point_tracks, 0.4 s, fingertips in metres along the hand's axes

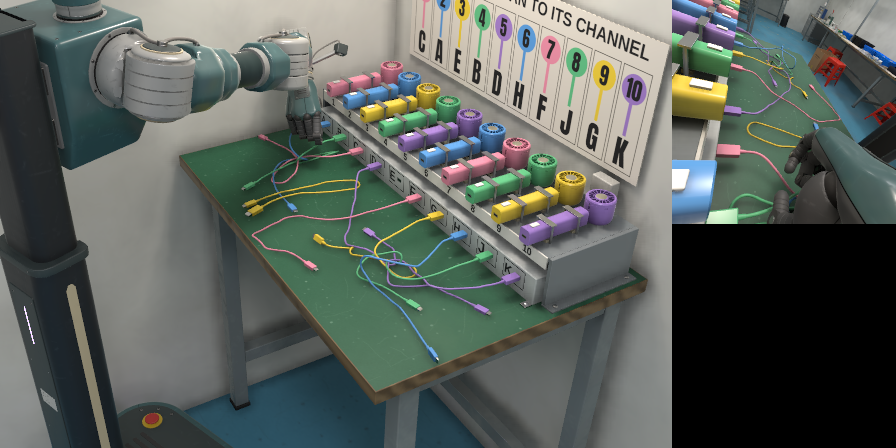R -35 -183 1804, 22 84 49, 1 50 -87, 11, tips 17 29 106, 17 66 107, 6 44 74, -10 40 65, -21 39 59. Base. Camera 892, 0 -83 -55
0: (306.4, 90.9, 1.745)
1: (319.1, 137.9, 1.817)
2: (319.0, 143.7, 1.791)
3 thumb: (0.017, 0.029, 0.106)
4 index: (0.017, 0.066, 0.107)
5 middle: (0.006, 0.044, 0.074)
6 ring: (-0.010, 0.040, 0.065)
7 little: (-0.021, 0.039, 0.059)
base: (0.000, 0.000, 0.000)

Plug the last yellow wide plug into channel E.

0: (296.5, 96.9, 1.717)
1: (310.4, 147.0, 1.779)
2: (302.9, 152.4, 1.756)
